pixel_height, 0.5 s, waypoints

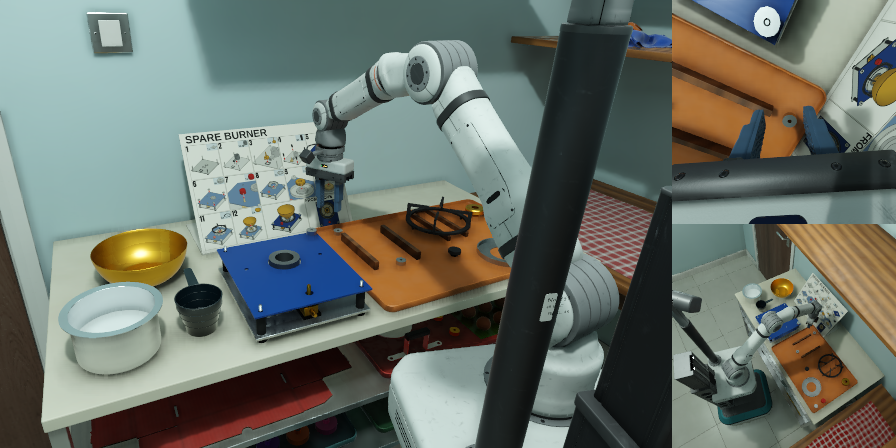R -4 474 1131, 0 100 -1, -85 1 53, 40. Base. Camera 585, 1 42 91, 100 -3 0

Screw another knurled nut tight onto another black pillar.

R336201104500408501500 B500500501
